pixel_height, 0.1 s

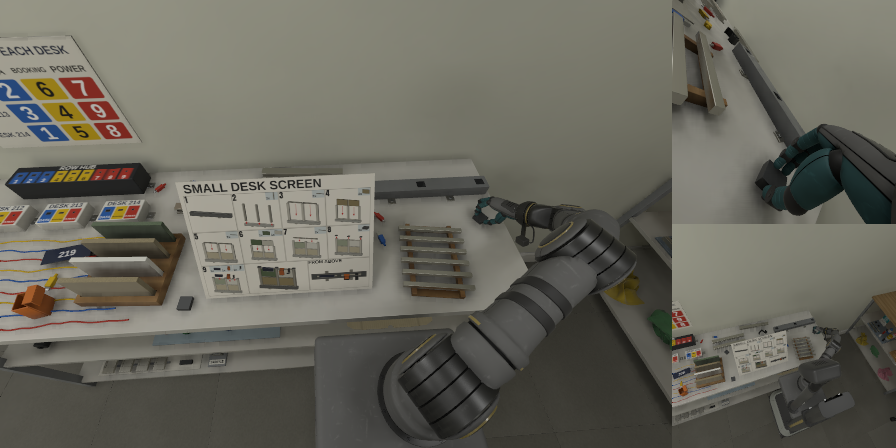R 437 673 521, -14 95 26, -54 -30 79, 22, tips 13 22 104, 17 56 106, 3 58 106. Base. Camera 694, 0 81 59, 100 0 0

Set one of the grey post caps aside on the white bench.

R481216018500500500485t501507498i500494499m500498498
